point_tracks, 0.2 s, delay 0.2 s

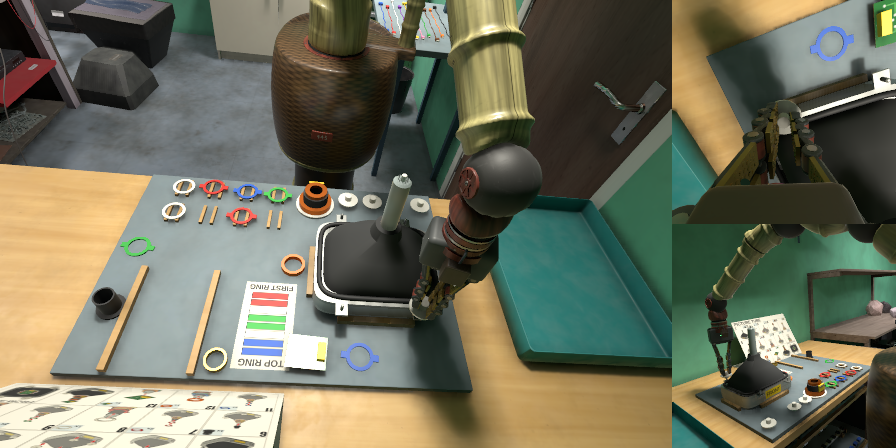R 154 131 604, -10 65 75, -95 -29 12, 13. Base. Camera 1400, 10 -65 -75
0: (449.5, 259.9, 0.513)
1: (434.8, 303.1, 0.602)
2: (415.6, 297.0, 0.606)
base: (0.000, 0.000, 0.000)

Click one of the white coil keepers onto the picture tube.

0: (445.7, 266.1, 0.525)
1: (430.1, 307.0, 0.614)
2: (414.6, 302.0, 0.617)
